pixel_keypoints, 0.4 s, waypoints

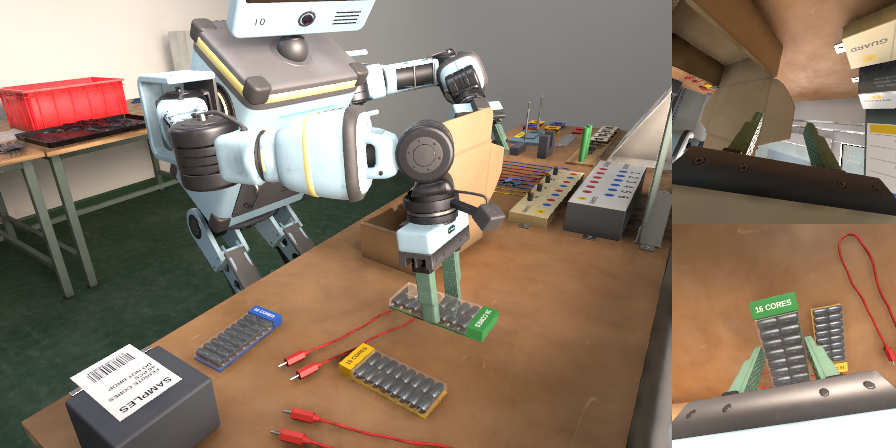R 144 106 622, 16 94 29, -61 32 -72, 56. L 332 -163 996, 12 84 -52, 99 -9 8, 58. Base. Camera 445, -5 -91 -40

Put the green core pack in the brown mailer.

R550431586576540559540562591 L635329500668385500633389500 B500500500
